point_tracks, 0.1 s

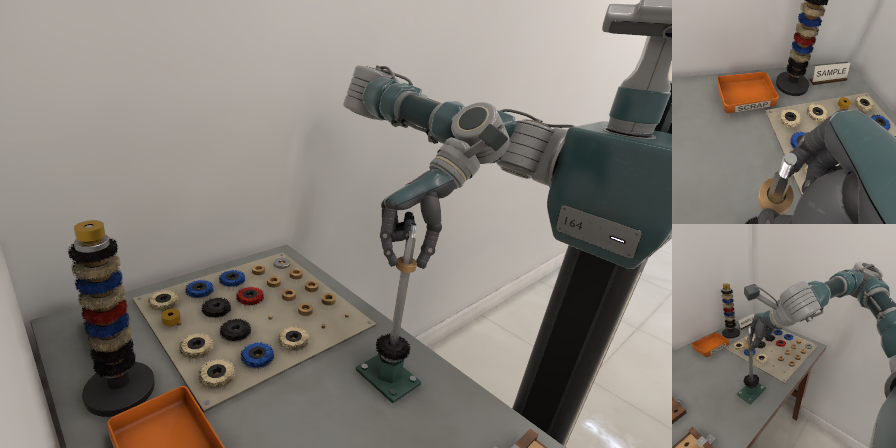R 104 50 633, -6 100 1, -100 -6 -3, 15, tips 15 25 124, 15 66 125, 7 44 68, -10 41 60, -21 41 55. Base. Camera 535, 8 -90 -43
0: (410.5, 176.2, 0.632)
1: (417.0, 257.7, 0.634)
2: (393.5, 256.3, 0.633)
3: (0.015, 0.025, 0.124)
4: (0.015, 0.066, 0.125)
5: (0.007, 0.044, 0.068)
6: (-0.010, 0.041, 0.060)
7: (-0.021, 0.041, 0.055)
base: (0.000, 0.000, 0.000)

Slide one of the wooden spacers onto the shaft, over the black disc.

0: (406.7, 201.9, 0.651)
1: (408.2, 280.8, 0.652)
2: (395.1, 280.0, 0.651)
3: (0.016, 0.029, 0.123)
4: (0.015, 0.062, 0.124)
5: (0.006, 0.044, 0.067)
